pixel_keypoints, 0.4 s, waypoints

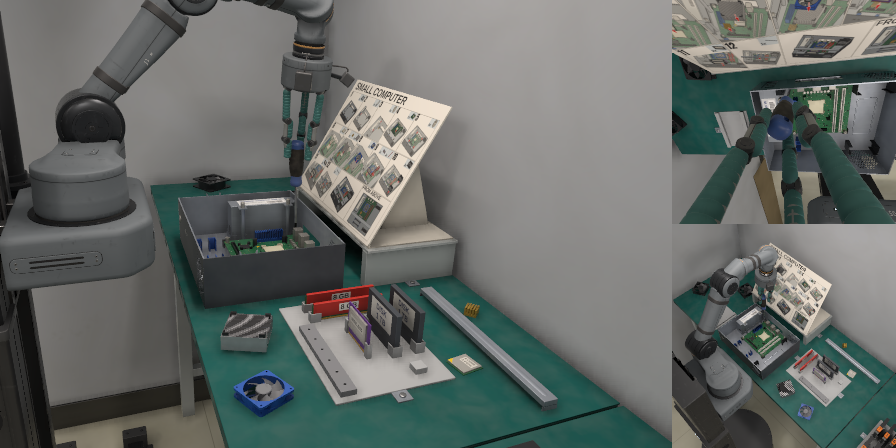R -80 -158 1197, -12 89 45, 84 33 -43, 35. Base. Camera 491, 5 -93 -35

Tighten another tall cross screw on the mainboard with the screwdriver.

R471306514459388490467389517 B500500500
